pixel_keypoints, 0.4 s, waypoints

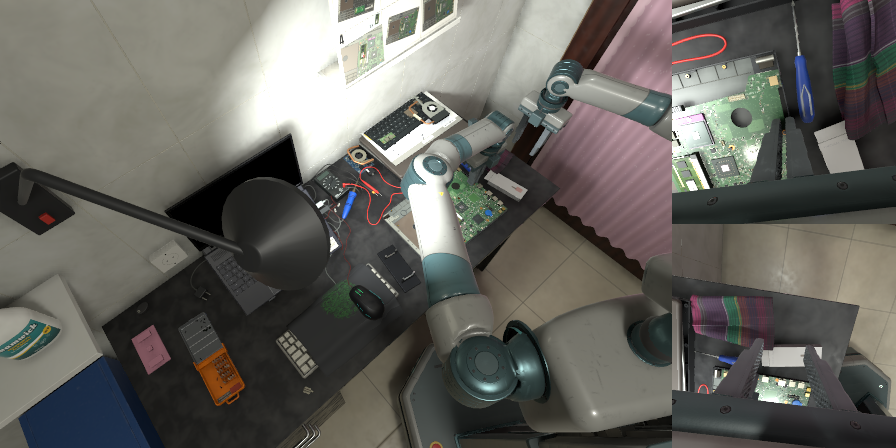R 592 -248 1214, 5 47 88, 64 66 -39, 56. L 462 -148 1310, 5 47 88, 83 -51 23, 6. Base. Camera 1131, -5 -47 -88

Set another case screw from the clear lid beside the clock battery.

R703340500 L645400500639429501631437499 B500500500
